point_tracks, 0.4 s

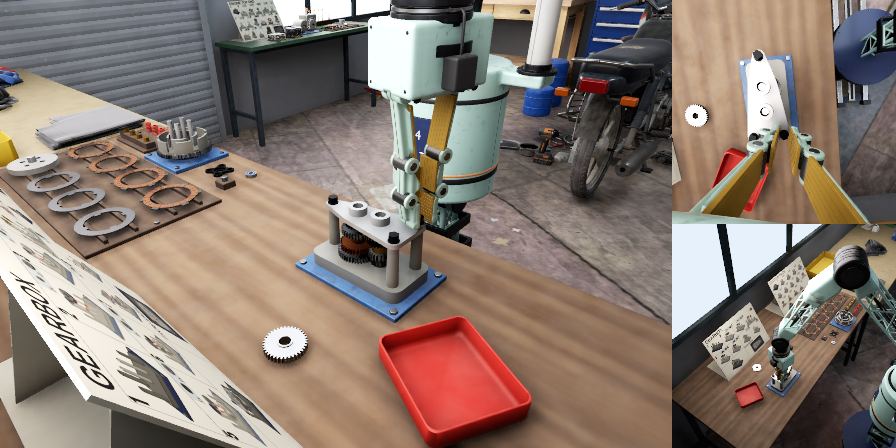R 113 -23 621, 3 86 51, 85 -29 44, 18. Base. Camera 1245, -3 -86 -50
0: (423.1, 120.6, 0.560)
1: (406.8, 209.9, 0.613)
2: (427.9, 202.2, 0.630)
base: (0.000, 0.000, 0.000)

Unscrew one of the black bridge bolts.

0: (423.1, 120.6, 0.560)
1: (411.9, 208.0, 0.617)
2: (423.1, 203.9, 0.625)
